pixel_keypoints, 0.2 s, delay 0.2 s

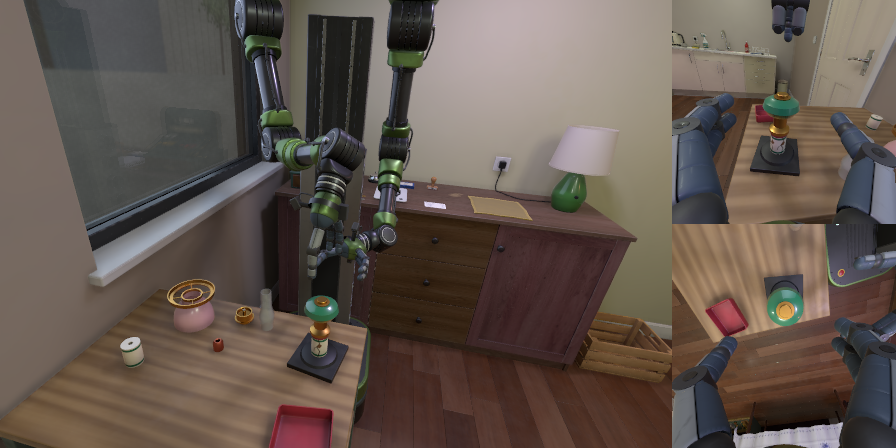R -27 75 723, -6 91 41, 36 -36 86, 107, tips 0 -63 146, 12 62 146, -12 62 147. L 8 115 873, -33 37 -87, -94 -19 28, 107, tips 0 62 146, 12 -62 147, -12 -61 146. Base. Camera 1420, 6 -91 -41

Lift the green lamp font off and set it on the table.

R490489515474585511497543516t500500500i500500500m500500500 L514544509481566509523582512t500500500i500500500m500499500 B500500500
